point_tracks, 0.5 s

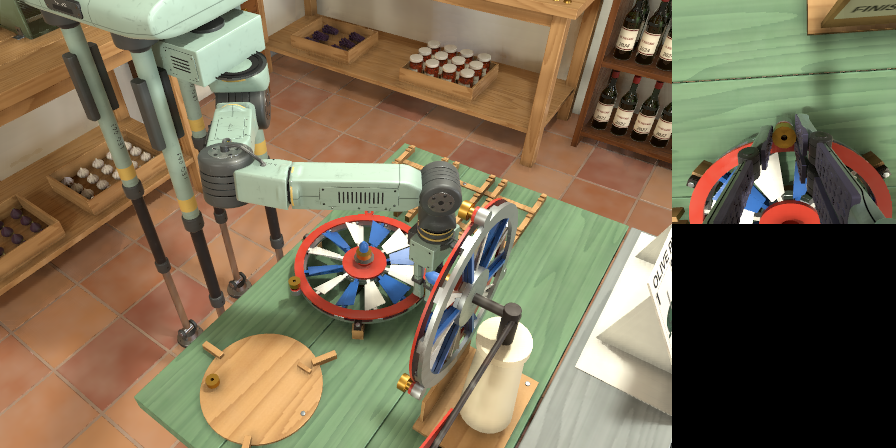R 181 121 1073, 5 73 69, -65 55 -53, 23. Base. Camera 907, -5 -72 -69
0: (433.1, 241.8, 0.991)
1: (434.9, 278.6, 1.085)
2: (422.4, 292.2, 1.062)
base: (0.000, 0.000, 0.000)

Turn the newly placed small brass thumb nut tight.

0: (433.1, 241.9, 0.992)
1: (437.3, 286.5, 1.071)
2: (420.0, 284.5, 1.077)
